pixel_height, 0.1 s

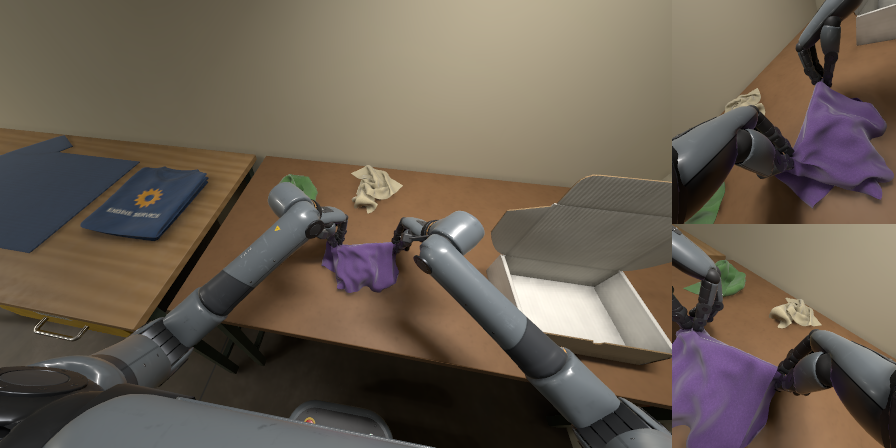R 172 551 399, -25 97 -1, 0 1 100, 0, tips 16 41 125, 24 55 126, 6 52 127, -13 47 121. L 2 550 417, 9 99 -11, -69 -1 -73, 0, tips 16 -38 124, 24 -52 125, 6 -53 125, -13 -48 121. Base. Head 9 49. Camera 624, 0 75 66, 100 0 0

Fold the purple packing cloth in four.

R396242061498500500500t503521492i499488495m500491496r499501500 L337238061499500503501t505468485i498520490m500509495r500500500 B500500500
